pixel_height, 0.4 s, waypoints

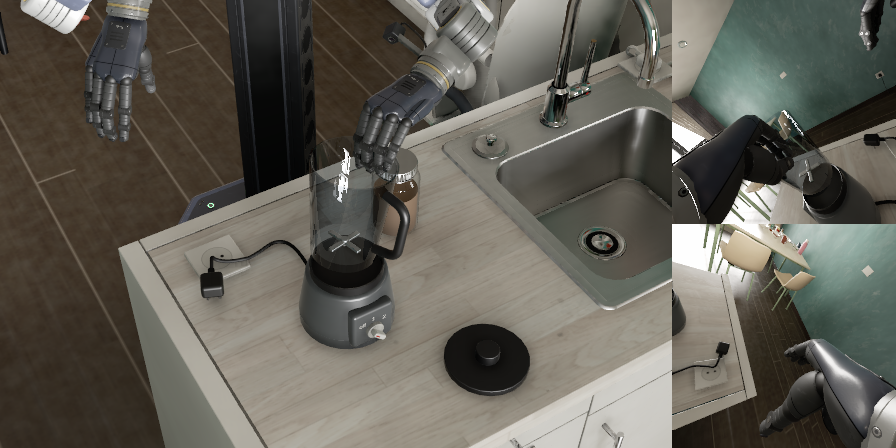R -311 923 1183, 0 100 0, -26 0 -97, 96, tips 15 -12 123, 21 106 124, 4 106 125, -13 107 122, -28 104 102. L 35 935 1075, -33 85 -41, 58 53 62, 0, tips 16 -41 123, 20 -55 125, 5 -50 125, -13 -53 121, -27 -63 109. Camera 1196, -1 70 71, 100 1 0

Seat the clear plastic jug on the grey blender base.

R134108273500500500500 L367171238500500499500t499460475i499526486m500514491r501504499l500502500
